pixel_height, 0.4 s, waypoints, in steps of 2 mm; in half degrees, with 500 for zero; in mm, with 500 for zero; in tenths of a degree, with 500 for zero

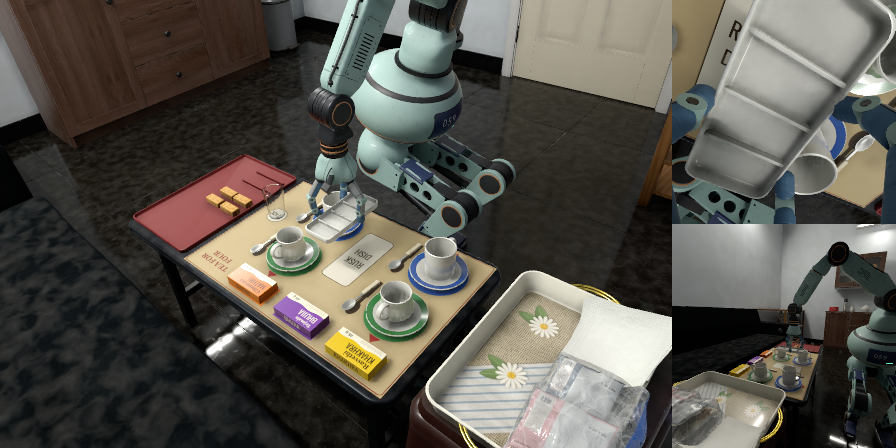R -48 693 946, -1 100 0, -75 -1 67, 91, tips 0 -64 146, 40 25 147, -43 26 146. Base. Camera 1240, -5 62 79, 100 8 0

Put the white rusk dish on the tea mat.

R353240236499500500485t501513500i494488499m501495500 B500500500
